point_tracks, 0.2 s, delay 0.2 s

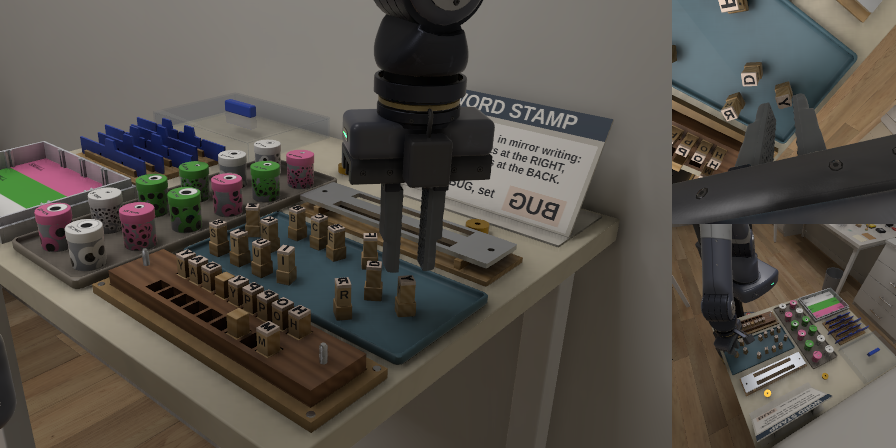R 61 25 599, -2 91 41, 99 -4 14, 19. Base. Camera 333, 1 -91 -41
0: (416.9, 114.4, 0.549)
1: (385.1, 254.3, 0.596)
2: (430.5, 252.0, 0.602)
base: (0.000, 0.000, 0.000)

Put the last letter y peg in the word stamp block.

0: (415.6, 123.0, 0.552)
1: (384.1, 261.6, 0.599)
2: (429.3, 259.2, 0.604)
